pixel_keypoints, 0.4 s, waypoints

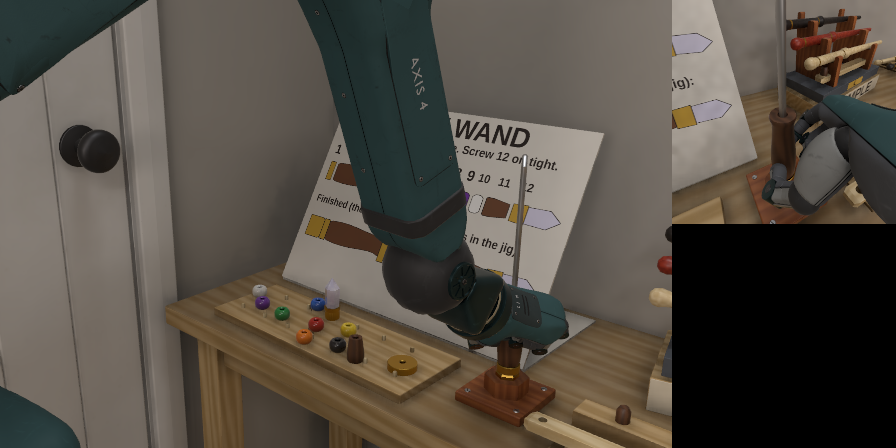R 188 132 798, -1 52 86, 100 0 1, 11, tips 17 28 107, 18 64 108, 6 45 62. Camera 434, 0 -95 -31

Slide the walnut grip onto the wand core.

R698609500655680500688680500t499495501i500504500m500500500
